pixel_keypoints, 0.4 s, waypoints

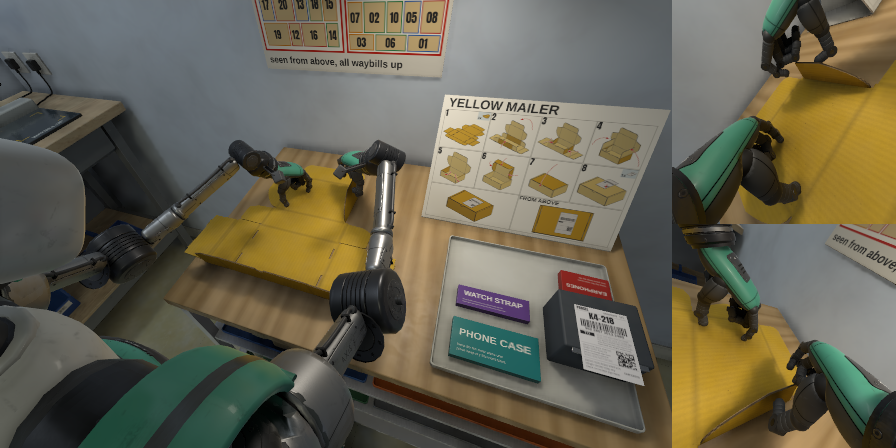R 36 -112 866, -7 55 83, -44 -76 47, 30, tips 16 15 108, 16 76 108, 6 43 74, -10 40 66, -22 39 59. L -113 -81 901, 8 67 73, -72 55 -42, 43, tips 13 -8 123, 15 -88 124, 6 -43 75, -10 -40 66, -22 -39 59. Base. Camera 1392, -9 -67 -73

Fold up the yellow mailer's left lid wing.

R509371453516441434508418459t500490515i499514517m500500500r500500500l500500500 L445398491447453501462440490t502492485i501511484m500500500r500500500l500500500 B500500500
